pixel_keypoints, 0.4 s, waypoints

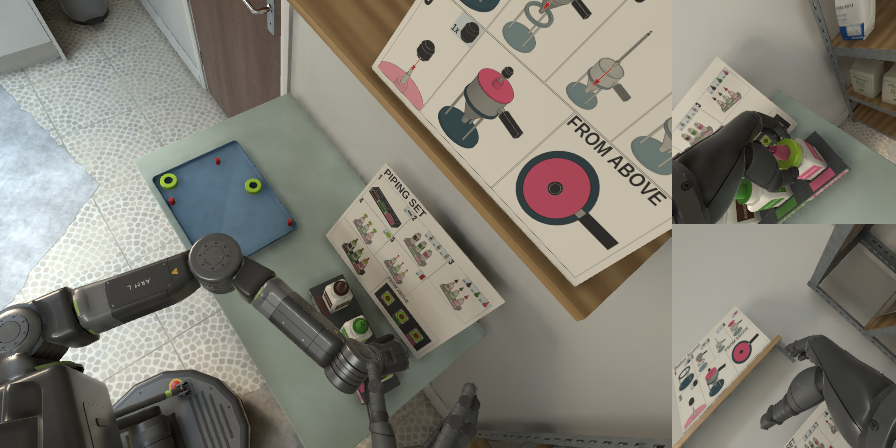R 104 195 496, 22 -91 35, 96 15 -22, 96, tips 15 -12 123, 21 106 124, 4 106 125, -13 107 122, -28 104 102. L 101 318 891, -14 43 89, -94 22 -25, 40, tips 16 -19 124, 24 -74 125, 6 -74 125, -10 -41 61, -21 -40 55. Base. Camera 1067, 13 -44 -89

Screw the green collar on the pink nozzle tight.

R567881500537718500631752500 L559702500535706510555718490t501479495i499511498m500511497r499500496l500500497 B500500500
